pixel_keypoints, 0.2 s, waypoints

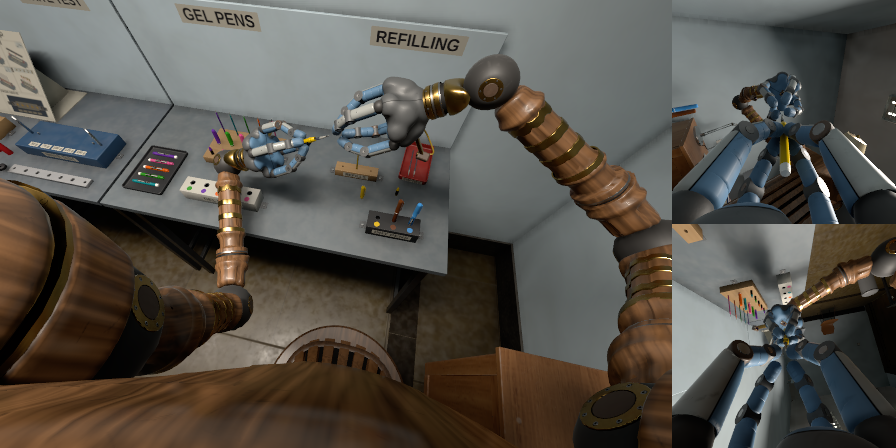R 18 -205 600, -84 9 54, -54 5 -84, 18, tips 0 -18 179, 19 0 179, 1 19 179, -19 0 179. L -85 -196 656, 84 -6 -54, -20 -96 -21, 7, tips 0 13 179, 13 0 179, -1 -14 179, -13 0 180. Camera 771, 0 -48 -87

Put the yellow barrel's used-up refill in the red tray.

R552338510505364500497359509t500500500i501500500m500499500r500500500 L430393501463371502465384500t499494497i492500496m500507496r510501495
